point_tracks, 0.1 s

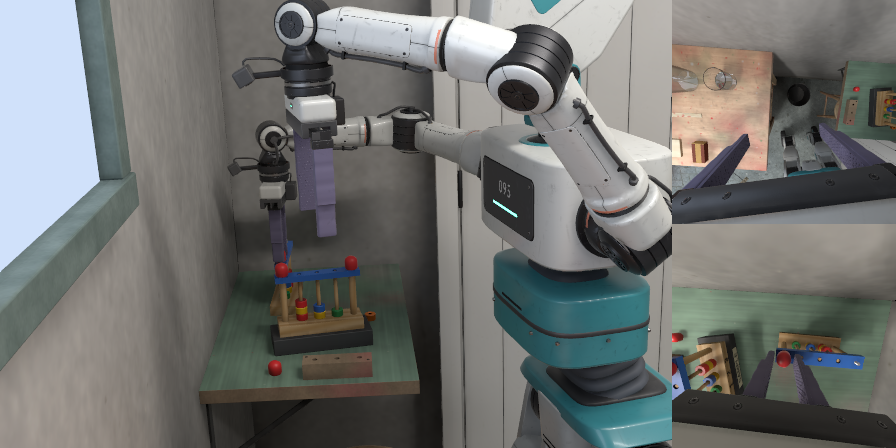R -122 63 1955, 6 96 28, 9 -29 95, 35. L -27 -14 1233, 6 96 28, -21 -27 94, 128. Base. Camera 750, -6 -96 -28
0: (275.1, 198.9, 1.921)
1: (277.2, 255.9, 1.929)
2: (281.1, 247.9, 1.981)
10: (309.9, 126.6, 1.199)
11: (306.1, 199.5, 1.302)
12: (326.2, 227.1, 1.163)
base: (0.000, 0.000, 0.000)

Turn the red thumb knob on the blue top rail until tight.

0: (275.0, 198.9, 1.921)
1: (278.4, 253.3, 1.945)
2: (279.8, 250.3, 1.965)
